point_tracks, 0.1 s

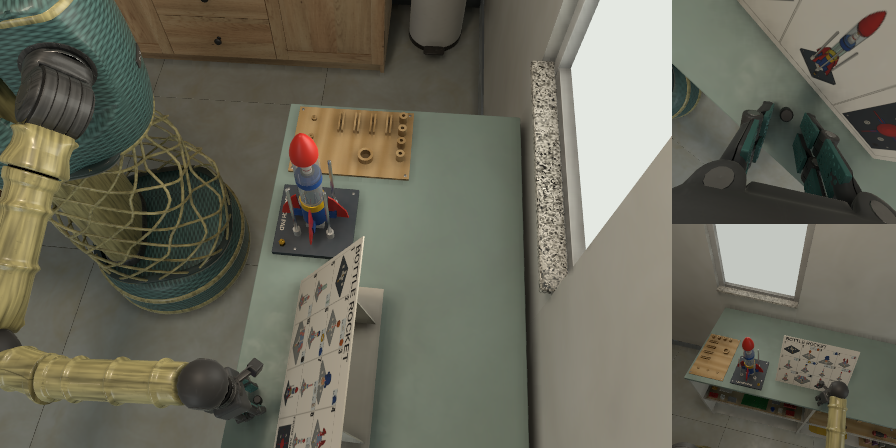R -181 367 1190, 20 40 89, 39 80 -45, 38. Base. Camera 1236, -6 -47 -88
0: (225.9, 392.5, 1.083)
1: (242.9, 387.6, 1.203)
2: (252.0, 414.0, 1.177)
base: (0.000, 0.000, 0.000)

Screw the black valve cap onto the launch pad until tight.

0: (227.3, 393.7, 1.091)
1: (244.1, 388.7, 1.211)
2: (253.2, 414.9, 1.185)
